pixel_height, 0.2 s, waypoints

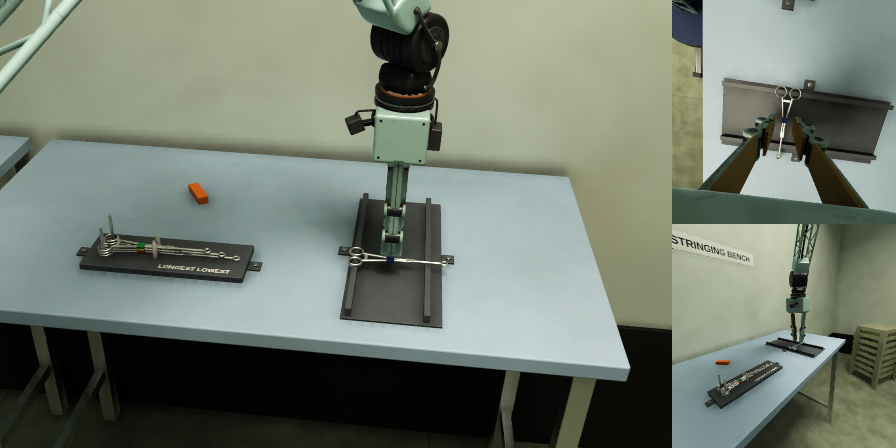R 112 676 1058, -1 100 -1, 11 1 99, 35. Camera 746, 1 53 85, 100 -3 0

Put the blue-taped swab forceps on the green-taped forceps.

R391235071500500499500
